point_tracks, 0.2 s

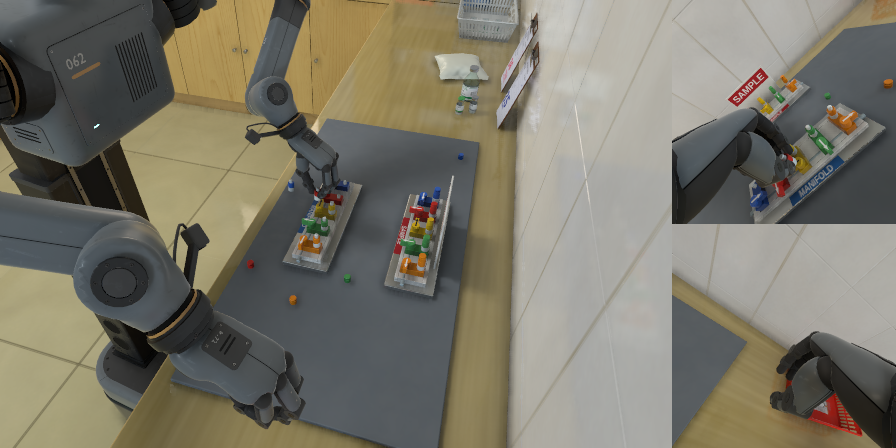R -83 195 527, 1 72 69, 93 25 -28, 28, tips 17 24 123, 25 68 125, 6 69 124, -13 40 67. L -42 -76 1024, 0 73 69, -91 -28 29, 7, tips 17 -35 123, 25 -59 124, 6 -57 125, -13 -41 58. Base. Camera 755, 0 -72 -69
0: (247.3, 335.4, 0.444)
1: (243.9, 386.6, 0.534)
2: (280.9, 401.4, 0.521)
3: (0.017, 0.024, 0.123)
4: (0.025, 0.068, 0.125)
5: (0.006, 0.069, 0.124)
6: (-0.013, 0.040, 0.067)
10: (314.4, 142.8, 0.941)
11: (310.6, 187.1, 1.028)
12: (321.6, 190.2, 1.020)
13: (0.017, -0.035, 0.123)
14: (0.025, -0.059, 0.124)
15: (0.006, -0.057, 0.125)
16: (-0.013, -0.041, 0.058)
base: (0.000, 0.000, 0.000)

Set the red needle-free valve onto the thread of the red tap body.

0: (247.3, 335.9, 0.444)
1: (243.9, 387.0, 0.534)
2: (281.0, 401.8, 0.520)
6: (-0.013, 0.040, 0.066)
10: (323.0, 140.2, 0.941)
11: (319.8, 185.8, 1.025)
12: (328.8, 186.0, 1.025)
13: (0.017, -0.044, 0.120)
14: (0.025, -0.055, 0.123)
15: (0.006, -0.052, 0.122)
